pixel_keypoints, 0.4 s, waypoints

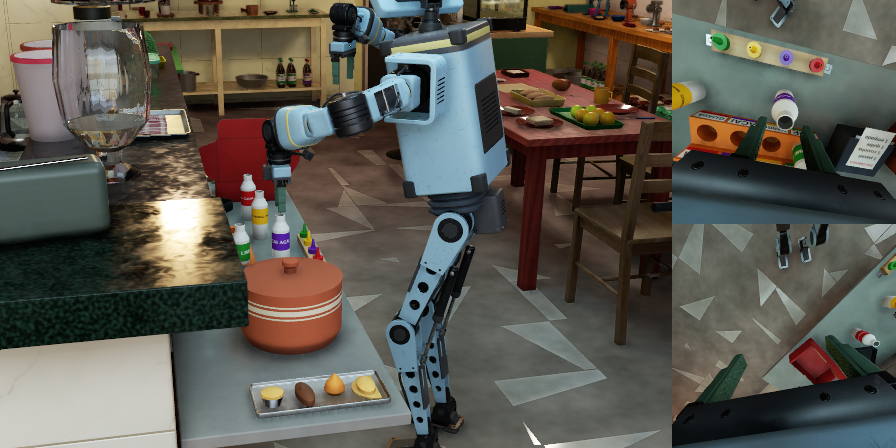R 24 -487 2904, 0 95 33, -39 30 -87, 110. L -153 -53 2399, 0 95 32, 20 32 -93, 47. Base. Camera 917, 0 -94 -33

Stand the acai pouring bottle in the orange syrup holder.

R506227500 L443422503446489503442479503 B500500500
